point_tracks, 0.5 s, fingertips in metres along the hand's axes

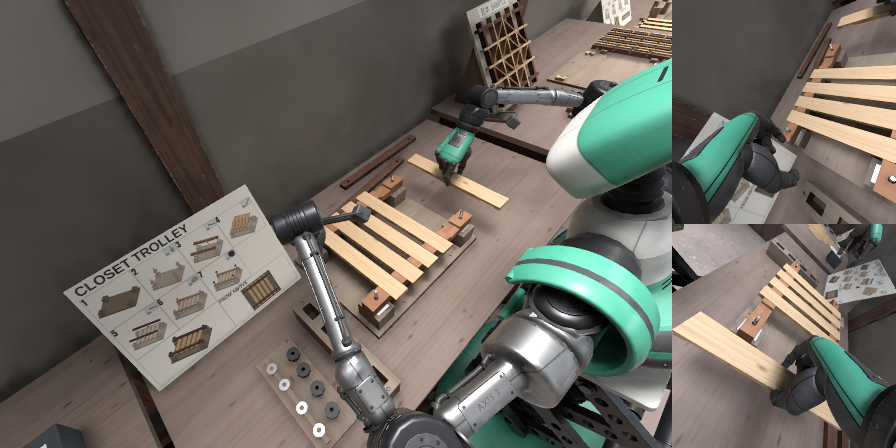R 340 -135 929, 18 61 77, -74 60 -31, 22, tips 16 21 124, 15 72 125, 6 45 63, -10 42 56, -22 42 51. L -40 51 698, 10 67 74, 16 72 -68, 30, tips 15 -16 124, 15 -78 125, 6 -44 74, -10 -40 66, -21 -39 60. Base. Camera 758, -10 -67 -73
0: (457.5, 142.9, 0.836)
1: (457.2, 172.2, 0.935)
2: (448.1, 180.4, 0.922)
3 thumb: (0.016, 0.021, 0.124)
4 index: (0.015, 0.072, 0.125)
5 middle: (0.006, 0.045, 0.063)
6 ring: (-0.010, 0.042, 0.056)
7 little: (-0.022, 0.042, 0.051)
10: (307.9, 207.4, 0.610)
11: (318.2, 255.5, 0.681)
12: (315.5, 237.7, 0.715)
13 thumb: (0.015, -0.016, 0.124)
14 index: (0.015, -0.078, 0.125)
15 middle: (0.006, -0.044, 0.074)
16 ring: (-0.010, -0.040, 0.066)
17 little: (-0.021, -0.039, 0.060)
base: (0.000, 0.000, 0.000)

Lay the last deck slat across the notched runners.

0: (421.5, 157.0, 0.799)
1: (423.9, 186.6, 0.896)
2: (417.7, 192.5, 0.888)
3 thumb: (0.017, 0.044, 0.118)
4 index: (0.018, 0.049, 0.119)
6 ring: (-0.011, 0.042, 0.057)
7 little: (-0.021, 0.041, 0.052)
10: (307.9, 207.6, 0.610)
11: (318.2, 255.6, 0.681)
12: (315.6, 237.9, 0.715)
16 ring: (-0.010, -0.041, 0.066)
